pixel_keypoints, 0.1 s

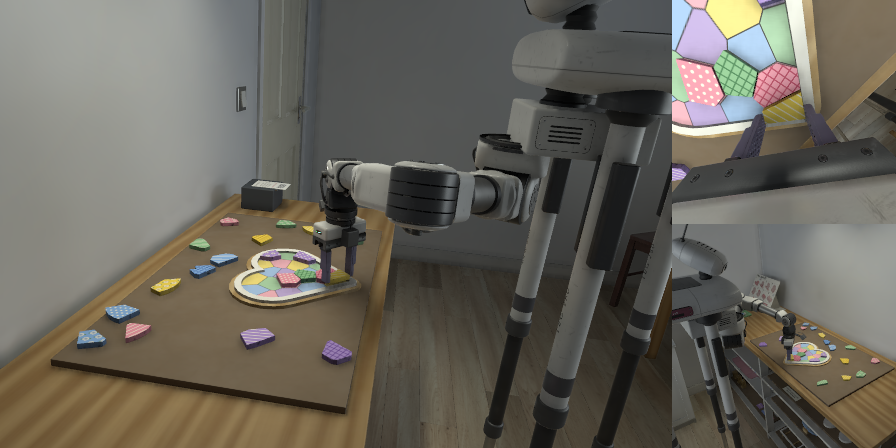R 4 109 1088, -5 95 32, 78 -16 60, 55. Base. Camera 1332, 7 -94 -33

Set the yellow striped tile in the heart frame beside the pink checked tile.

R503498502488581503513570500 B500500500
